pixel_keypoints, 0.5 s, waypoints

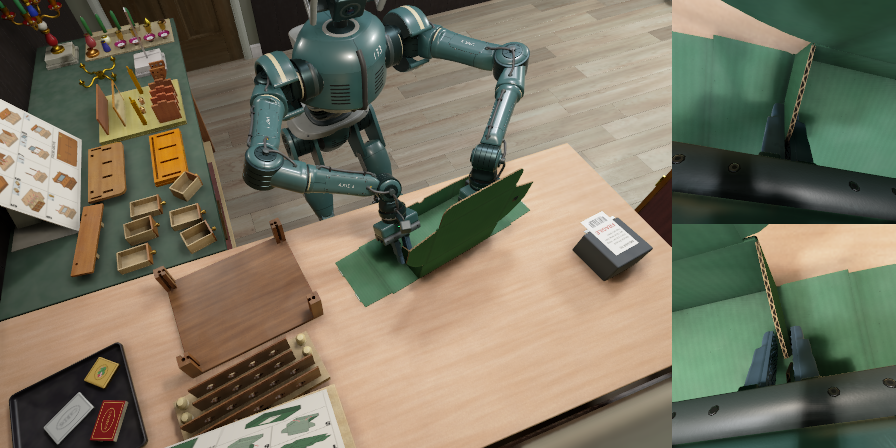R 184 87 1082, 29 85 43, -86 43 -27, 16. L 396 -20 1140, 14 68 72, -87 43 -25, 2. Base. Camera 968, -5 -57 -82

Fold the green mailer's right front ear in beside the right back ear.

R557489503572544500563551502 L644441499636489502641486500 B500500500
